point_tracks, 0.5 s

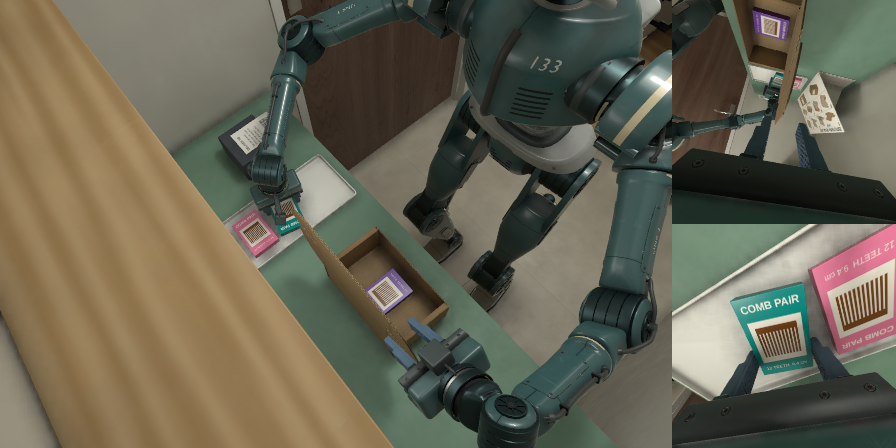R -134 -50 1203, 3 29 96, -90 42 -10, 69. L 102 167 723, -44 -32 84, -79 58 -20, 35. Base. Camera 1060, -10 -43 -90
0: (273.9, 185.2, 1.089)
1: (297.4, 195.7, 1.208)
2: (264.8, 210.4, 1.199)
10: (455.8, 382.8, 0.622)
11: (389.2, 346.7, 0.717)
12: (417.2, 323.6, 0.728)
base: (0.000, 0.000, 0.000)

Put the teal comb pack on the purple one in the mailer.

0: (286.0, 163.3, 1.032)
1: (302.6, 174.0, 1.157)
2: (276.0, 197.9, 1.135)
